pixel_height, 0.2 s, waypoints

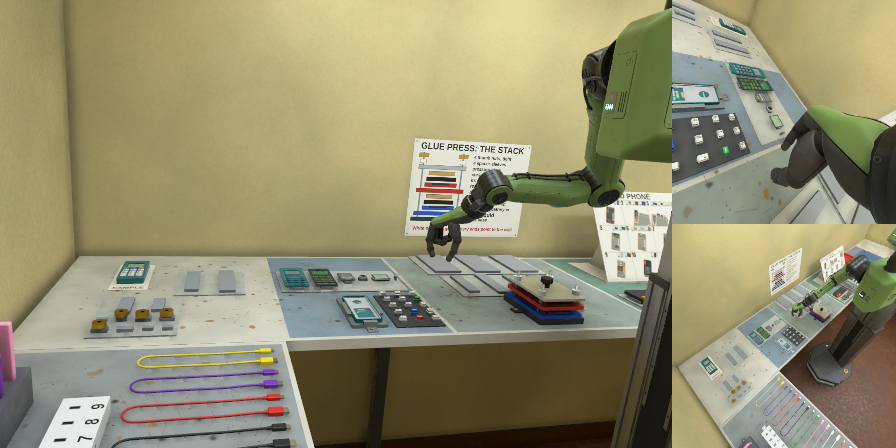R 299 360 1258, -2 100 1, -77 -2 63, 18, tips 15 23 124, 15 70 126, 6 43 74, -10 40 66. Base. Camera 478, 2 23 97, 100 -7 0

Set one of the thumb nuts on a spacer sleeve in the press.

R440253119500500500501t500500500i500500500m500500500r500500500 B562502536
